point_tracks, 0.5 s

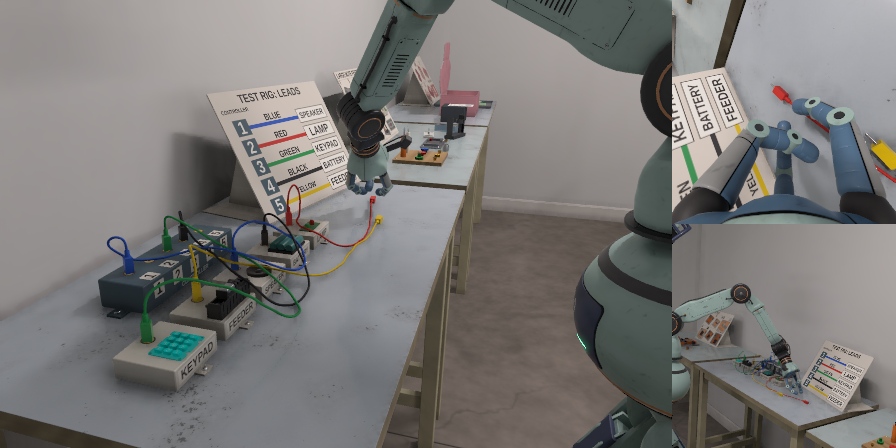R 83 -87 1238, 14 48 87, -16 87 -46, 29, tips 0 28 102, 17 10 147, -17 10 147. Base. Camera 378, 0 -94 -33
0: (366.1, 154.7, 1.134)
1: (372.3, 176.4, 1.249)
2: (369.5, 194.2, 1.227)
3: (0.000, 0.028, 0.102)
4: (0.017, 0.010, 0.147)
5: (-0.017, 0.010, 0.147)
base: (0.000, 0.000, 0.000)

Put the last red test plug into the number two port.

0: (367.3, 156.0, 1.150)
1: (372.4, 176.9, 1.266)
2: (369.9, 194.6, 1.244)
